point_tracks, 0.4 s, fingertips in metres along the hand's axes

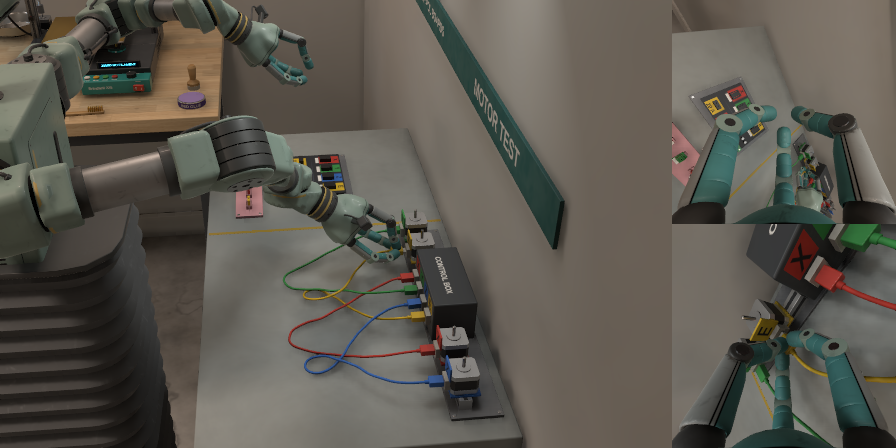R 106 41 1510, 80 46 39, -60 70 39, 4, tips 0 -3 144, 13 5 145, -13 5 145. L -71 -313 1695, 74 41 54, 61 -75 -26, 21, tips 0 18 147, 16 -9 147, -16 -9 146. Base. Camera 914, -1 -84 -55
0: (340.5, 215.1, 1.464)
1: (396.8, 240.9, 1.506)
2: (388.6, 250.1, 1.515)
3 thumb: (0.000, -0.003, 0.144)
4 index: (0.013, 0.005, 0.145)
5 middle: (-0.013, 0.005, 0.145)
10: (254.3, 39.8, 1.630)
11: (306.4, 62.7, 1.690)
12: (294.6, 78.5, 1.700)
13 thumb: (0.000, 0.018, 0.147)
14 index: (0.016, -0.009, 0.147)
15 middle: (-0.016, -0.009, 0.146)
base: (0.000, 0.000, 0.000)

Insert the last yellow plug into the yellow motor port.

0: (342.7, 217.2, 1.466)
1: (398.3, 243.6, 1.508)
2: (391.4, 251.2, 1.516)
3 thumb: (0.000, 0.001, 0.142)
4 index: (-0.013, -0.002, 0.129)
5 middle: (0.011, -0.002, 0.131)
10: (254.5, 39.8, 1.630)
11: (306.7, 62.6, 1.690)
12: (294.7, 78.6, 1.700)
13 thumb: (0.000, 0.019, 0.147)
15 middle: (-0.016, -0.009, 0.147)
